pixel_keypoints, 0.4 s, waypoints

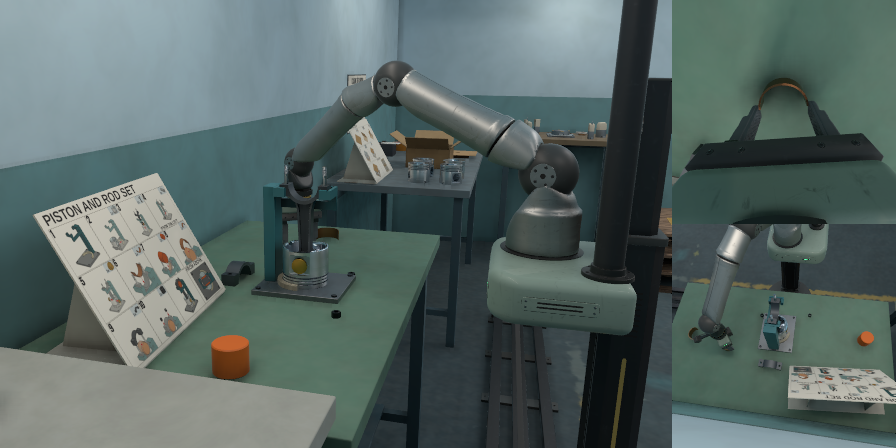R -98 55 1675, -1 97 24, 93 -8 36, 68. Camera 1269, 1 -97 -24

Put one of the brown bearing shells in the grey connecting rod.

R463456498449523497476520495
